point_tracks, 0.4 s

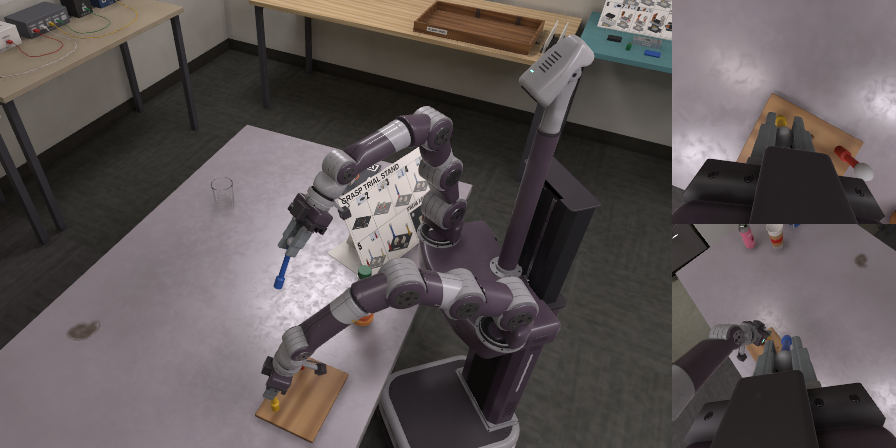R -111 55 1278, -54 81 22, -58 -55 60, 23. L -165 418 1389, -36 66 65, 13 -66 74, 23. Base. Camera 1341, 1 -74 -67
0: (314.7, 204.3, 1.252)
1: (292.4, 251.9, 1.266)
2: (282.7, 241.5, 1.291)
10: (284.0, 364.7, 1.311)
11: (271.6, 380.9, 1.405)
12: (267.9, 395.7, 1.374)
base: (0.000, 0.000, 0.000)

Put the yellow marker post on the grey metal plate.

0: (316.7, 193.7, 1.307)
1: (293.8, 236.4, 1.335)
2: (290.2, 231.8, 1.348)
10: (283.5, 357.0, 1.290)
11: (269.9, 377.8, 1.376)
12: (268.1, 384.9, 1.361)
